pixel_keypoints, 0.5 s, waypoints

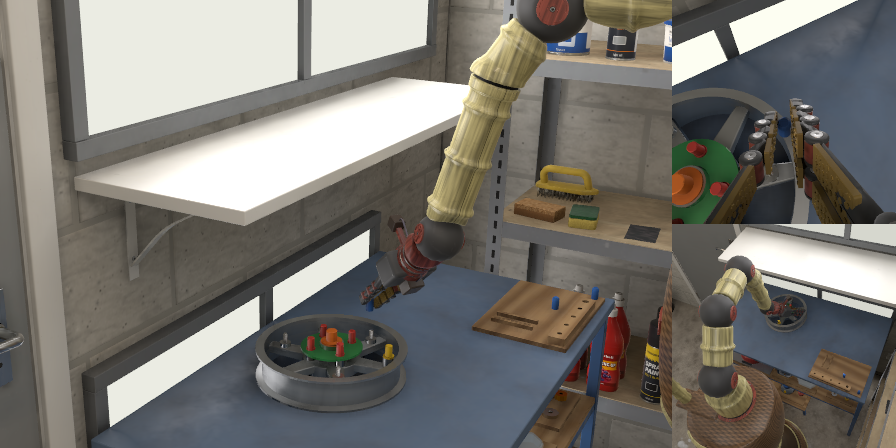R 70 139 1767, -38 42 82, 87 -14 47, 13. Base. Camera 819, 2 -95 -32

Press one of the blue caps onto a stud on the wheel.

R495585470460625469473620469 B500500500
